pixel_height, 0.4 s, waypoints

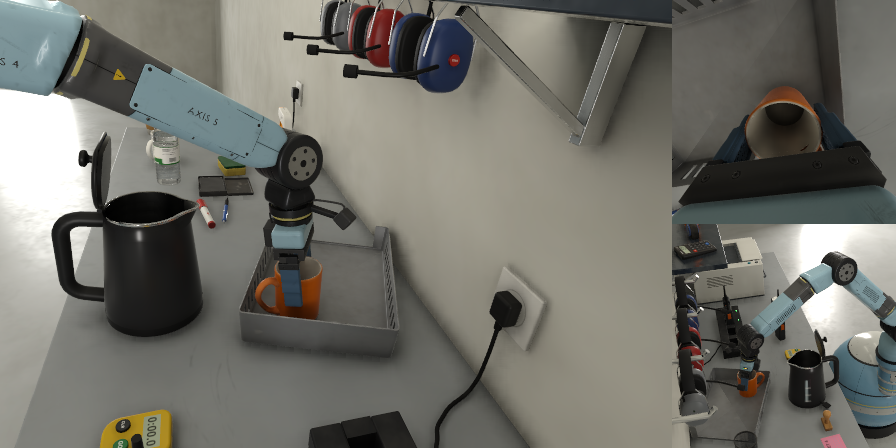R -20 443 616, 14 99 -2, -11 0 -99, 80. Camera 518, 5 46 88, 100 -10 0

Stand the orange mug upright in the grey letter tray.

R297285069500500500490
